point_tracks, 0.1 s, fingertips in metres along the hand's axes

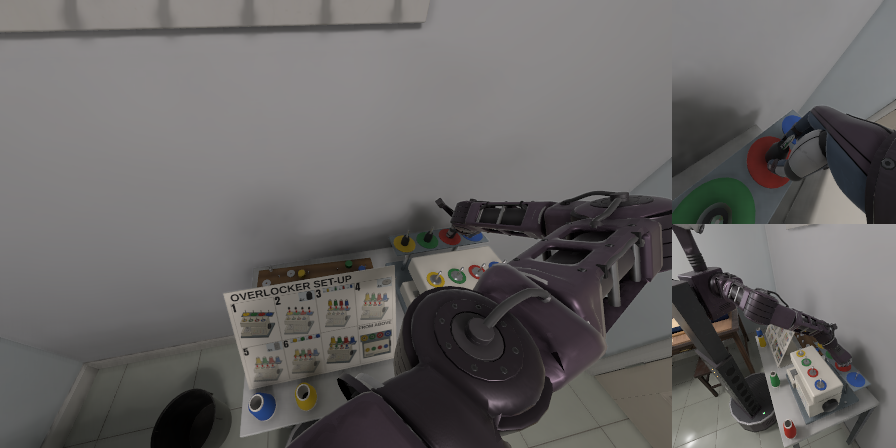R 384 28 734, -10 51 85, 89 -34 31, 10, tips 13 22 105, 13 52 106, 6 38 53, -9 35 47, -18 35 43. Base. Head -45 46. Camera 753, 0 -69 -72
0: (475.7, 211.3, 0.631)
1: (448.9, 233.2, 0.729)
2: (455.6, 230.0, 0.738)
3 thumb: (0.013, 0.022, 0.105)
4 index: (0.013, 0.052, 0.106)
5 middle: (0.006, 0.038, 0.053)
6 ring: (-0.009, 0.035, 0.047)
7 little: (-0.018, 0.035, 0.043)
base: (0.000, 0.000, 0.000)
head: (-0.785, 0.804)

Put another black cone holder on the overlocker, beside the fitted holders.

0: (475.2, 212.0, 0.633)
1: (449.7, 233.2, 0.732)
2: (454.1, 231.1, 0.738)
3 thumb: (0.014, 0.036, 0.101)
4 index: (0.015, 0.038, 0.101)
head: (-0.782, 0.804)
